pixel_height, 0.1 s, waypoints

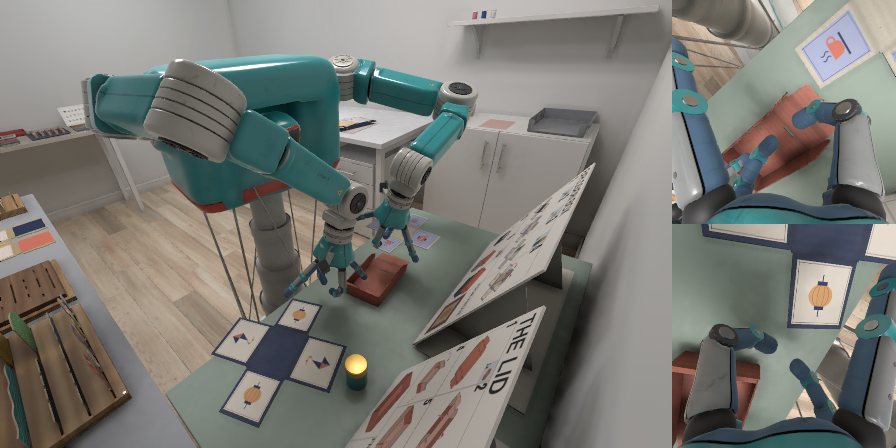R -44 465 497, -22 97 -12, -51 -1 86, 22, tips 0 -18 111, 96 0 109, 0 17 111, -96 0 108. L 90 444 634, -25 96 15, 56 2 83, 23, tips 0 20 111, 96 0 109, 0 -17 110, -92 0 112. Base. Camera 508, -3 52 85, 100 5 0

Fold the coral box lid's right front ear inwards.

R326294026500501499500t500499500i501500499m500500500r500500500 L381241064500502500495t500497499i499500501m500505498r497500498 B500500499
